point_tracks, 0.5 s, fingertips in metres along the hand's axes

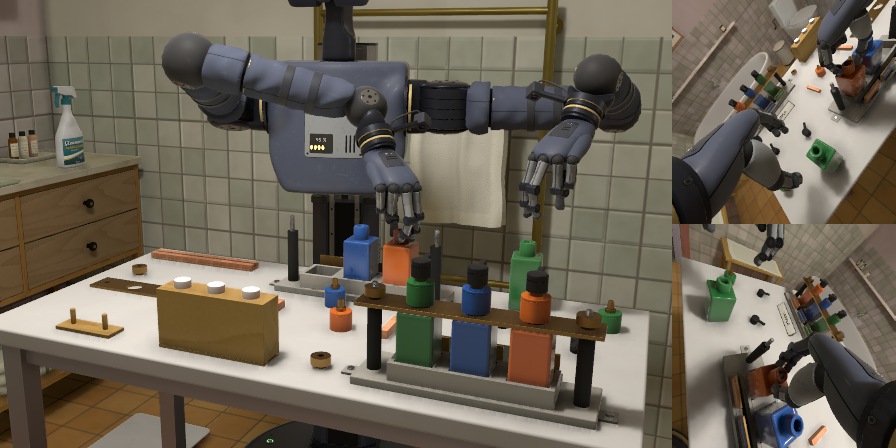R 107 13 1239, 0 97 23, 40 21 -89, 24, tips 14 25 125, 24 64 126, 6 62 125, -10 43 56, -22 42 51. L 329 -28 1179, 0 97 24, 72 -17 68, 66, tips 15 -5 124, 24 -85 125, 6 -89 125, -10 -40 66, -22 -39 59. Base. Camera 1277, 0 -97 -24
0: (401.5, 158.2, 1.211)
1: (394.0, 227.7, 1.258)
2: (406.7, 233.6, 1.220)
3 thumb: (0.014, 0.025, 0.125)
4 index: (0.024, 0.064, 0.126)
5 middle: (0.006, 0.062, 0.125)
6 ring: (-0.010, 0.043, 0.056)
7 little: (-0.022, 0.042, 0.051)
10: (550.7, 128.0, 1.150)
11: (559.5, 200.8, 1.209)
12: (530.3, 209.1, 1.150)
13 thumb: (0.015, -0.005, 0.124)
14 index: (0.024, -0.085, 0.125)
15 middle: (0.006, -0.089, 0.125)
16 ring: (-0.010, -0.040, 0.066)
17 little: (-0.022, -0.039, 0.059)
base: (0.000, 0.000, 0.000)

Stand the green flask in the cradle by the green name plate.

0: (381.9, 120.1, 1.200)
1: (372.8, 190.9, 1.254)
2: (389.8, 197.5, 1.200)
3 thumb: (0.015, 0.019, 0.125)
4 index: (0.024, 0.074, 0.126)
5 middle: (0.006, 0.074, 0.125)
6 ring: (-0.010, 0.041, 0.062)
7 little: (-0.021, 0.039, 0.058)
10: (536.7, 150.3, 1.174)
11: (546.9, 223.3, 1.214)
12: (516.4, 227.0, 1.190)
13 thumb: (0.015, -0.018, 0.124)
14 index: (0.024, -0.073, 0.125)
15 middle: (0.006, -0.072, 0.125)
17 little: (-0.021, -0.039, 0.059)
